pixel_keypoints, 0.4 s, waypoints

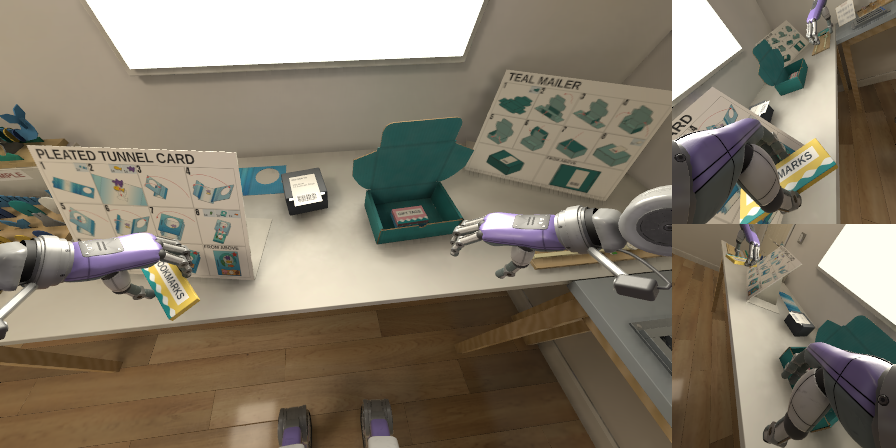R 275 70 432, 0 60 80, -80 -48 36, 68, tips 15 5 125, 21 88 125, 4 88 125, -12 89 122. L -307 104 409, 0 60 80, -72 56 -41, 45, tips 15 -15 125, 21 -75 126, 4 -76 126, -13 -75 121. Base. Camera 1329, 0 -59 -80

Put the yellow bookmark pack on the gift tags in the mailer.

R681497501666573499616534503t500500500i500501500m500500500r500500500 L280532501318596510346569494t500486498i499508499m500505499r500502500 B502433513
